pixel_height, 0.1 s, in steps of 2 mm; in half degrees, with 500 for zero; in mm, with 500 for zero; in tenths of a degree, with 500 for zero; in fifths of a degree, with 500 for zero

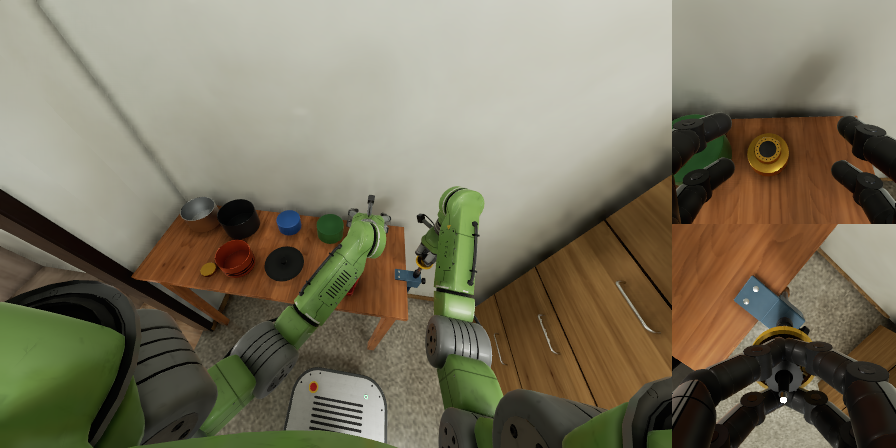R 298 645 368, 0 100 -1, 84 1 55, 0, tips 19 -3 146, 18 4 145, -18 3 145, -18 -4 145. L 109 580 482, 17 62 77, 98 0 -21, 73, tips 18 45 147, 18 -45 147, -18 -45 146, -18 44 146. Base. Head 9 52. Camera 1594, 0 78 62, 100 0 0

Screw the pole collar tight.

R426257474500497500514t499487501i500512501m500513502r500488502 L367217507500500500501t500500500i500500500m500500500r500500500 B500500500 E500500
